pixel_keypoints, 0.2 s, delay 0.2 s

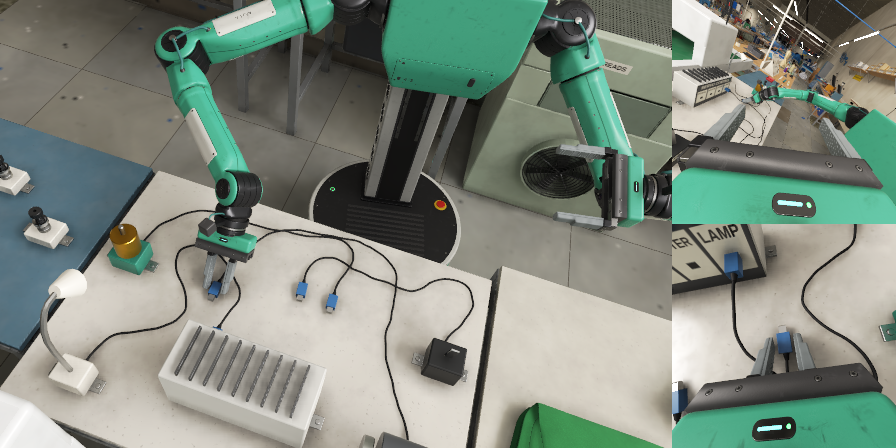R -249 126 1084, -27 93 23, -95 -30 8, 29. L 381 -69 873, -99 -15 6, 16 -95 27, 110. Camera 993, 11 -58 -80

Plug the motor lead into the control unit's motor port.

R393510501385591502375588500 L797452500726385500723492500
